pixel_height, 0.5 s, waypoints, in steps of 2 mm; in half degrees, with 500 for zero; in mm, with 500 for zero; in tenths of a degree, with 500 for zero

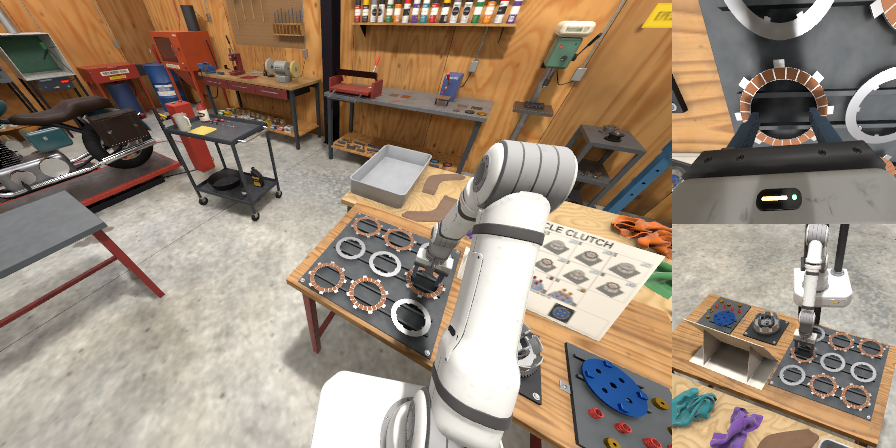R 330 704 473, 0 100 -1, -88 1 48, 71. Base. Camera 1584, 0 68 74, 100 0 0

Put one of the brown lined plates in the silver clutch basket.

R424279435500500500500
